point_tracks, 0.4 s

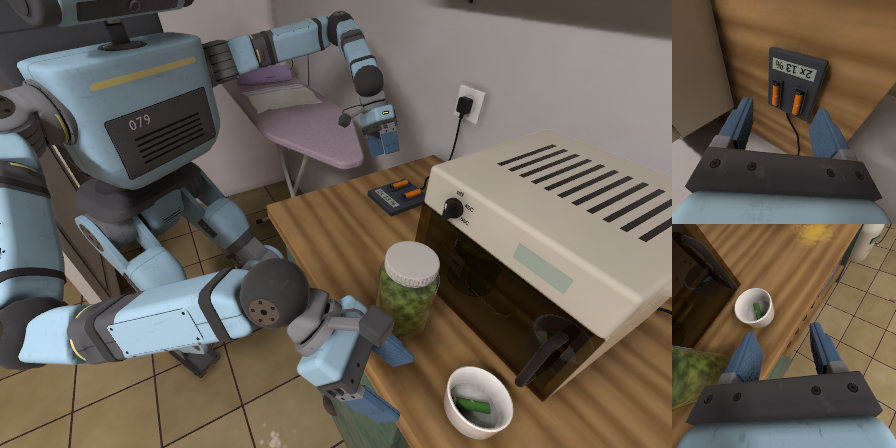R 63 188 377, 76 64 12, -39 59 -70, 59. L 127 -196 839, 26 94 21, -34 -12 93, 70. Camera 525, -1 -77 -64
0: (310.9, 320.1, 0.363)
1: (396.8, 351.7, 0.405)
2: (378.6, 415.2, 0.349)
10: (372.5, 102.3, 0.813)
11: (375.2, 150.4, 0.880)
12: (391.6, 147.0, 0.797)

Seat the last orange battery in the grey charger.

done
